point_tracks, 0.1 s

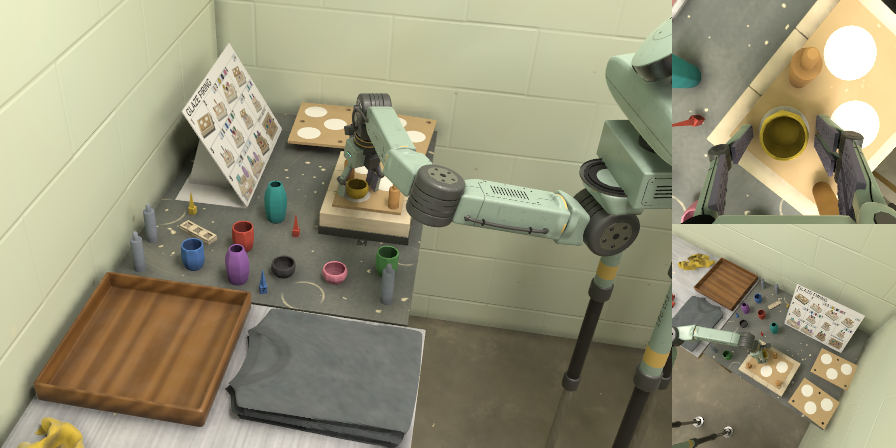R 52 -93 1932, -13 68 72, 87 -27 41, 77. Base. Camera 1158, 3 -81 -59
0: (363.8, 149.1, 1.846)
1: (339.1, 190.3, 1.912)
2: (372.9, 180.6, 1.952)
base: (0.000, 0.000, 0.000)

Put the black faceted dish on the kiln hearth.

0: (363.9, 148.0, 1.844)
1: (339.1, 189.3, 1.910)
2: (372.9, 179.6, 1.951)
